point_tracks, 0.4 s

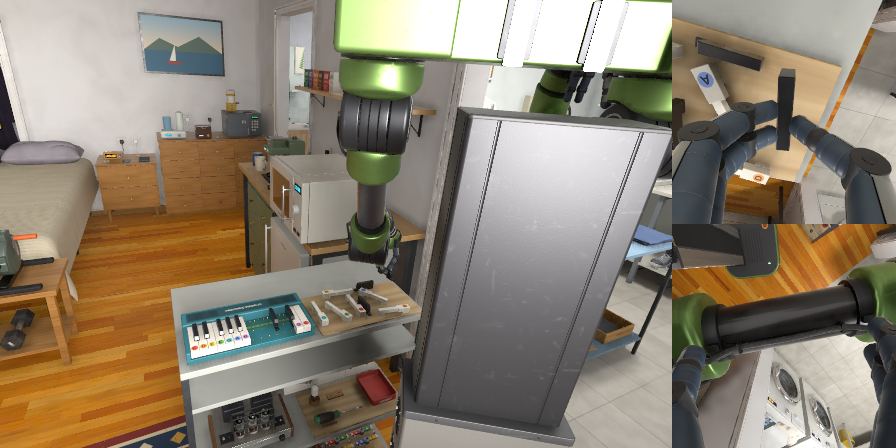R 519 -259 785, -6 92 38, 15 -37 92, 126, tips 0 -75 146, 12 74 147, -12 74 147. L 188 164 1428, -6 92 39, 82 -17 54, 7, tips 0 12 145, 12 -12 146, -12 -11 147. Base. Camera 1641, 6 -92 -38
0: (607.5, 31.8, 0.739)
1: (605.6, 99.4, 0.718)
2: (572.9, 94.7, 0.852)
3: (0.000, -0.075, 0.146)
4: (0.012, 0.074, 0.147)
5: (-0.012, 0.074, 0.147)
10: (389.1, 237.9, 1.382)
11: (388.1, 266.1, 1.435)
12: (382.6, 267.8, 1.421)
13: (0.000, 0.012, 0.145)
14: (0.012, -0.012, 0.146)
15: (-0.012, -0.011, 0.147)
base: (0.000, 0.000, 0.000)

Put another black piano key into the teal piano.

0: (607.0, 31.7, 0.739)
1: (605.1, 99.4, 0.718)
2: (572.5, 94.5, 0.852)
10: (363.9, 243.4, 1.322)
11: (362.8, 273.3, 1.372)
12: (358.0, 274.2, 1.363)
13: (0.000, 0.001, 0.140)
14: (0.012, -0.003, 0.142)
15: (-0.012, -0.001, 0.142)
